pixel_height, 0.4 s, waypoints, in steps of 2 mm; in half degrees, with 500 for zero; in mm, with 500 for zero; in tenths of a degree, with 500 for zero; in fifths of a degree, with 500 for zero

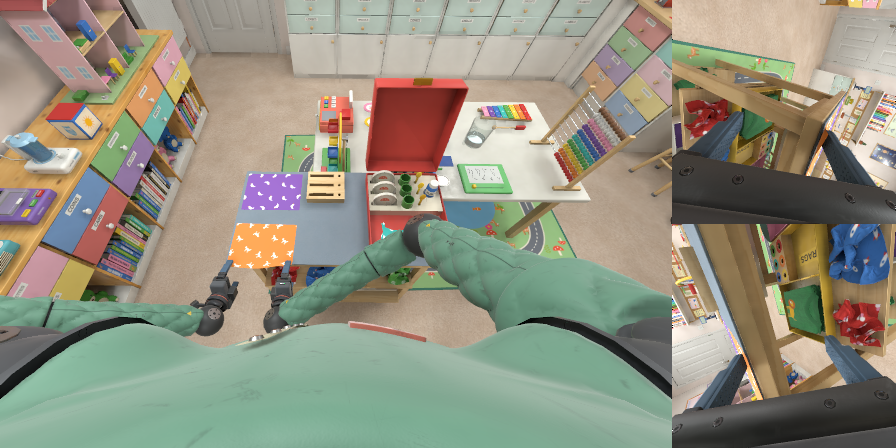R -171 928 307, 1 49 87, 0 87 -49, 96. L -383 928 309, 1 49 87, 0 -87 49, 96. Base. Head 0 60. Camera 1653, 0 87 49, 100 0 0

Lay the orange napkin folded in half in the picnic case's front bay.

R288272366500500500472 L231272366499500500471 B500500500
